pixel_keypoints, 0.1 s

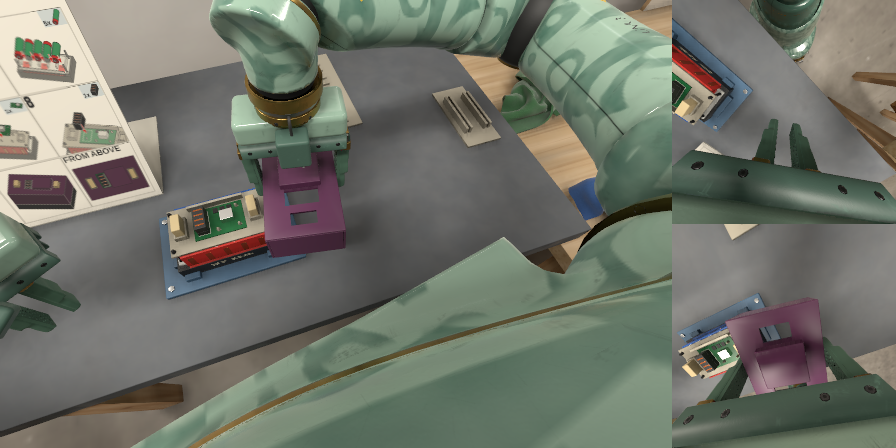R -46 -57 423, 0 49 87, 99 -12 7, 92. L -303 93 349, 1 48 88, -65 67 -36, 18. Base. Head -29 62. Camera 472, 0 -47 -88

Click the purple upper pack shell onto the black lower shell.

R422315464403420496479444451 L117569500201648500235608500 B500500500
